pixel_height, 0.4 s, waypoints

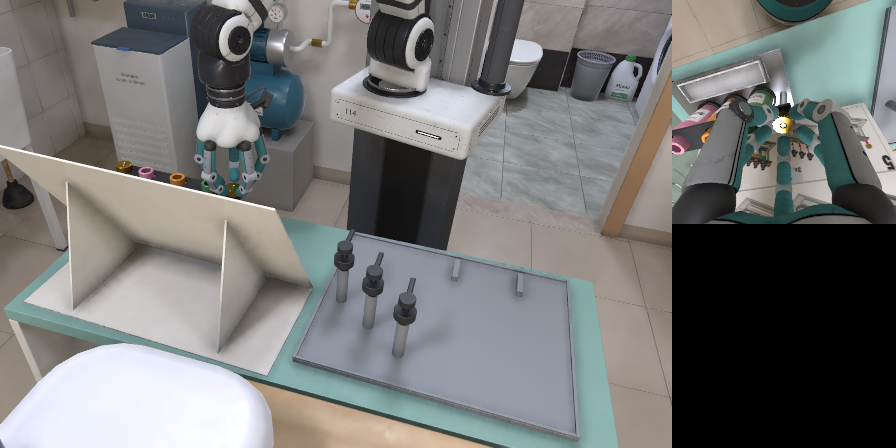R -153 499 783, 0 100 0, 8 0 -100, 32, tips 0 -24 147, 23 -8 146, 14 20 147, -14 19 146, -23 -8 146. Base. Camera 634, 3 60 80, 100 -5 0

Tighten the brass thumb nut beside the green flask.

R232181135500403501500t500500500i500500500m500500500r500500500l500500500
